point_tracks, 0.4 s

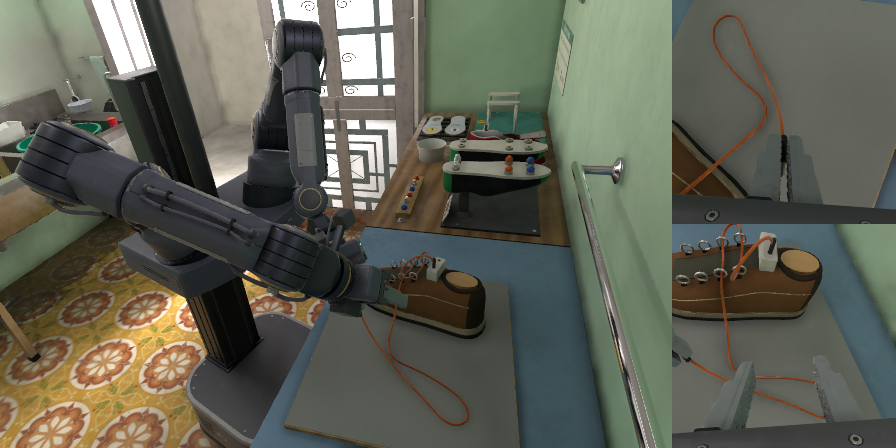R 82 123 676, 65 36 67, 74 -7 -67, 46. L 40 159 812, 41 91 -1, -90 40 18, 5. Base. Camera 672, -11 -84 -53
0: (338.1, 278.7, 0.595)
1: (369.2, 297.3, 0.698)
2: (402.5, 299.6, 0.654)
10: (330.4, 248.3, 0.814)
11: (349.4, 306.6, 0.814)
12: (360.9, 302.0, 0.810)
base: (0.000, 0.000, 0.000)

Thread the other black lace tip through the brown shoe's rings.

0: (303.3, 289.4, 0.677)
1: (339.5, 299.9, 0.780)
2: (366.3, 299.8, 0.734)
10: (343.5, 233.1, 0.848)
11: (355.7, 291.3, 0.838)
12: (364.4, 289.0, 0.830)
